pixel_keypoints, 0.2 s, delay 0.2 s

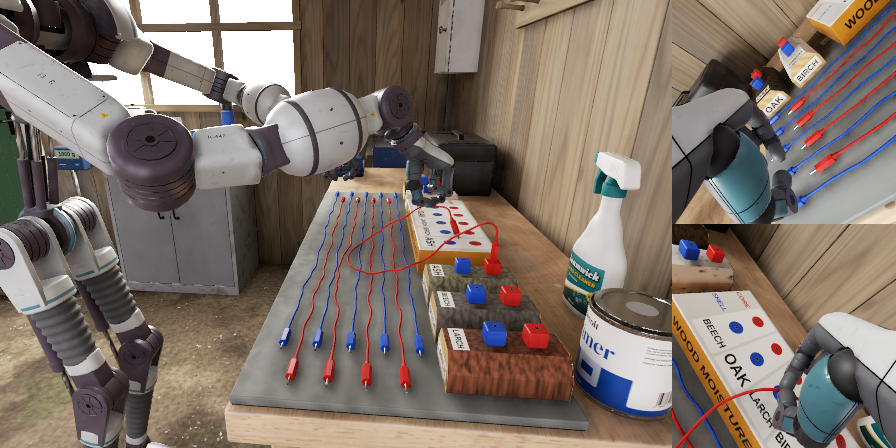R 218 -39 917, 8 96 25, 92 -17 34, 0, tips 25 49 134, 28 66 136, 9 56 78. L 15 -143 1303, 11 83 55, -99 6 12, 3, tips 24 -41 133, 27 -76 136, 8 -54 93. Base. Camera 377, 0 -94 -33

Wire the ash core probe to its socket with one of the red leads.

R588414526587491522594489520t501511493i502489494m500500500 L500382500502433500506433500t500500500i500499500m500500500 B500500500
